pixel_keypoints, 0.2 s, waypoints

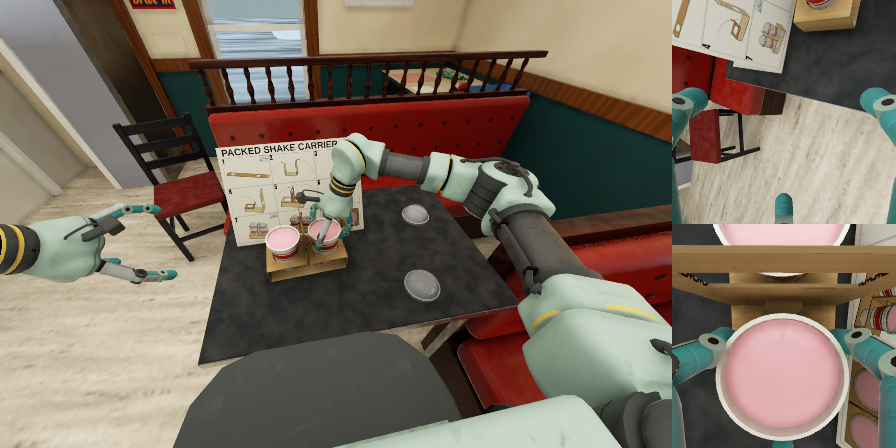R -32 27 627, -29 72 63, 27 -57 78, 79, tips 0 -50 146, 39 22 146, -41 22 147. L -362 47 422, 16 10 98, 77 61 -19, 132, tips 0 74 146, 64 -37 147, -64 -37 147. Base. Camera 564, 0 -71 -71

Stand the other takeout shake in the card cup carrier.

R500464505483529515492502496t500511499i482489496m520489496 L220536499334577498284498501t500500500i500500500m500500500 B500500500
